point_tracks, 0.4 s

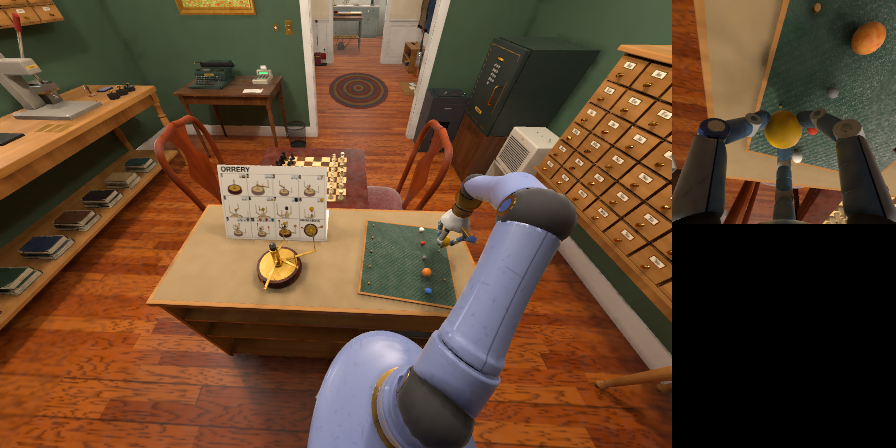R 405 62 838, -1 68 73, -93 -27 23, 35, tips 0 -26 146, 21 12 146, -23 13 146. Base. Camera 740, 0 -68 -74
0: (456.2, 217.2, 0.750)
1: (451.0, 241.7, 0.832)
2: (435.5, 237.6, 0.845)
3: (0.000, -0.026, 0.146)
4: (0.021, 0.012, 0.146)
5: (-0.023, 0.013, 0.146)
base: (0.000, 0.000, 0.000)

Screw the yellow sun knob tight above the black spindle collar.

0: (441.5, 207.4, 0.704)
1: (435.2, 232.6, 0.791)
2: (423.6, 231.7, 0.794)
3: (0.000, -0.006, 0.136)
4: (-0.004, -0.002, 0.132)
5: (0.003, -0.002, 0.132)
